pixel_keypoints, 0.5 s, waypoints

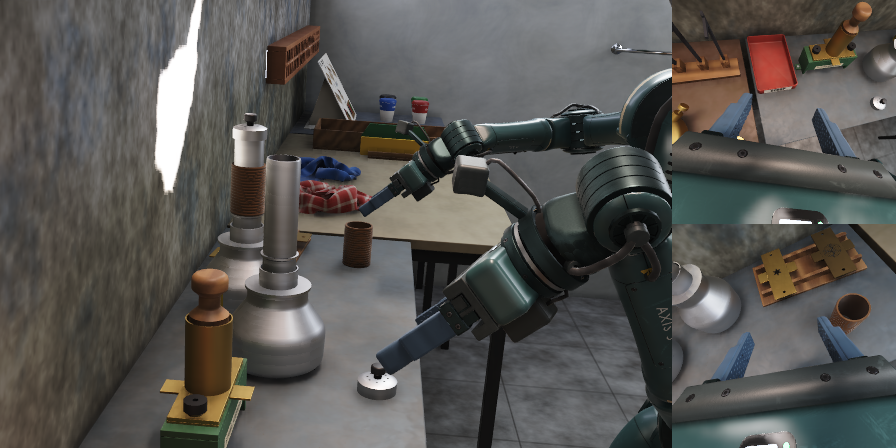R 70 -39 1591, -75 53 38, 30 -24 92, 82. L 66 96 705, -68 54 49, 44 -22 87, 78. Base. Camera 1393, 6 -96 -28

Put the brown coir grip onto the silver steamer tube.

R586447573532500581550485574 L689558500 B500500500
